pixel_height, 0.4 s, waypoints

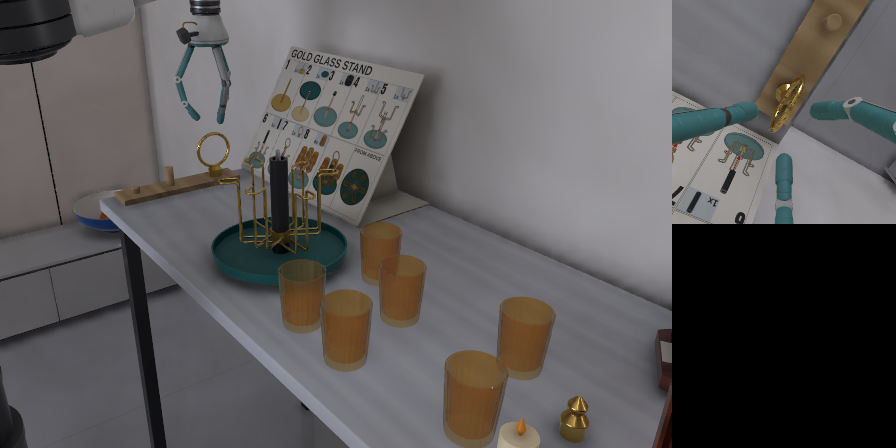R -258 335 1295, 0 100 -1, -62 1 78, 50, tips 0 -31 200, 27 16 200, -27 16 200. Base. Camera 482, 0 41 91, 100 -1 0

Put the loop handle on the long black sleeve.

R214152062501502499499i500500500m500500500 B500500500
